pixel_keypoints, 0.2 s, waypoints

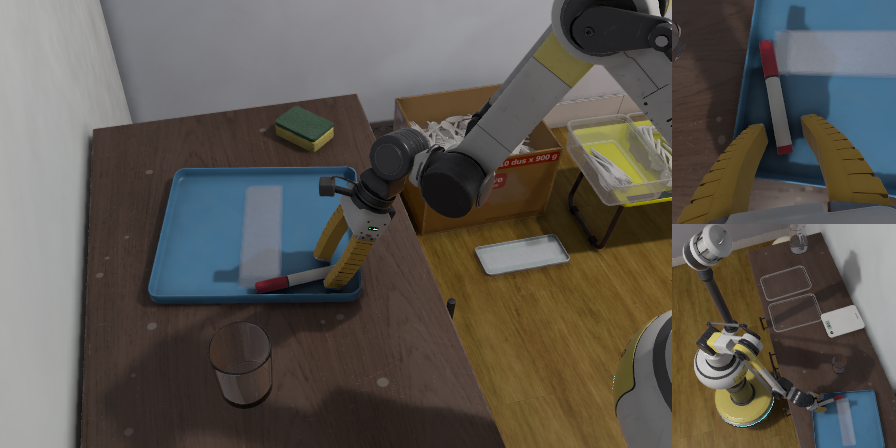R -15 80 1192, -43 71 55, -28 -69 67, 46. Camera 1725, -1 -70 -71

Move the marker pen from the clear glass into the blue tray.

R521493500494586501485549498
